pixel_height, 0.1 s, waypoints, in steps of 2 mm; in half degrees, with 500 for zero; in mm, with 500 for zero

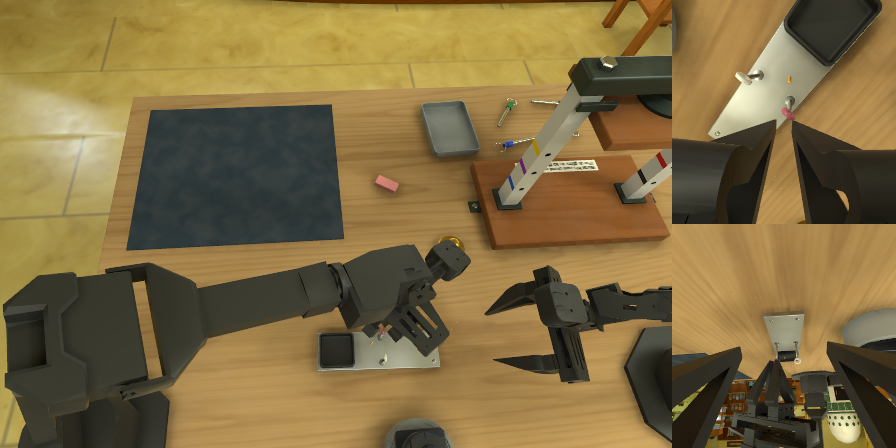R 258 618 149, -70 72 -1, 2 0 -100, 66. L 108 653 172, 5 100 -6, -60 8 79, 12. Camera 1472, 3 88 47, 100 -3 0

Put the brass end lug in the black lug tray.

R495334427500500500500 L391324410500500500512
